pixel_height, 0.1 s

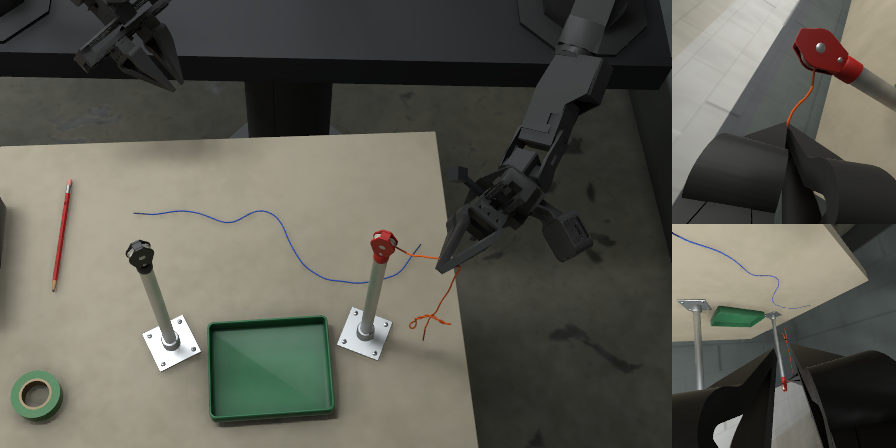R -170 994 703, 68 48 -55, 61 5 79, 14. L 159 894 400, -59 2 -80, -17 97 15, 0. Camera 1178, 4 89 45, 100 -4 0

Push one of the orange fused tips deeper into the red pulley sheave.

R172079183500500500500 L450260296499499498500
